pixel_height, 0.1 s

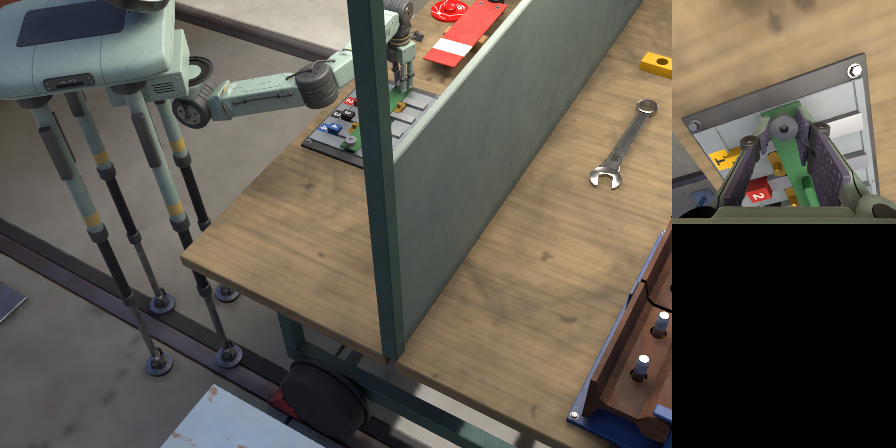R 56 1448 1935, 1 100 0, 60 0 -80, 30. Base. Camera 1507, -7 73 68, 100 10 0

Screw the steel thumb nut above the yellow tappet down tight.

R401081058500554501497 B500500500
